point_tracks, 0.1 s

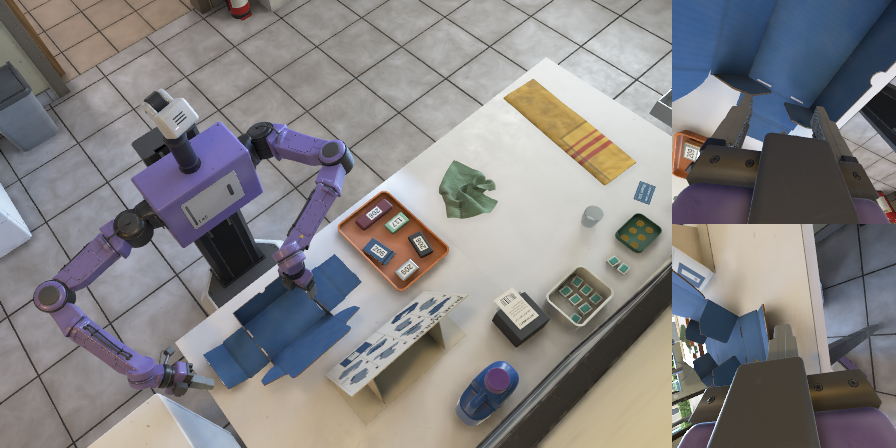R -386 488 1598, 80 31 51, -52 77 35, 0. L -110 200 1632, 10 53 84, -84 -40 35, 78. Base. Camera 1637, -8 -49 -87
0: (170.7, 376.8, 1.537)
1: (209.9, 380.8, 1.594)
2: (207.1, 385.2, 1.602)
10: (293.4, 269.8, 1.531)
11: (287.1, 280.4, 1.650)
12: (312.9, 294.4, 1.615)
base: (0.000, 0.000, 0.000)

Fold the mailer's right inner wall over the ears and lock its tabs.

0: (170.8, 376.9, 1.537)
1: (210.1, 380.9, 1.595)
2: (207.2, 385.3, 1.602)
10: (300.8, 269.2, 1.541)
11: (296.3, 274.9, 1.666)
12: (316.6, 295.4, 1.625)
